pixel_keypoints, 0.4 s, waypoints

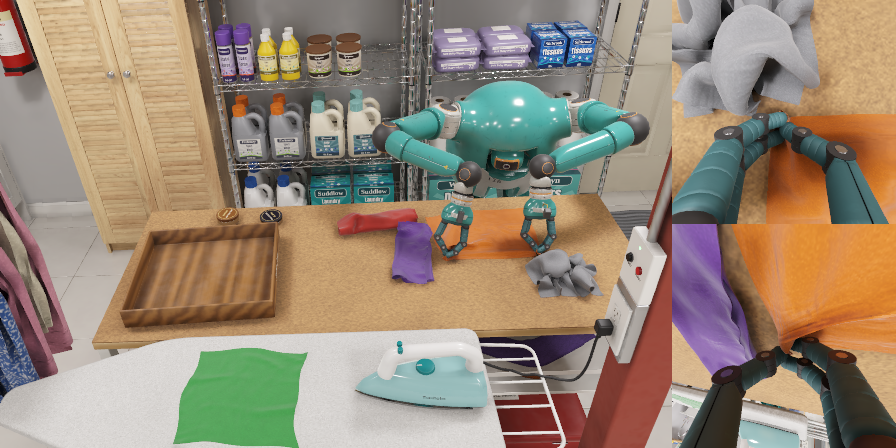R 323 82 1710, -21 95 25, 98 21 4, 0, tips 0 -4 142, 12 8 146, -12 2 144. L 583 69 1702, 2 98 21, -99 0 11, 0, tips 0 4 142, 12 -5 145, -12 -6 145. Base. Camera 1102, -5 -81 -58

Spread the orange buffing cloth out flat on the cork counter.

R615486492604543502614544500t500514492i500483492m500488494 L702476495696536501703536501t500486491i500513493m500514493 B500500500
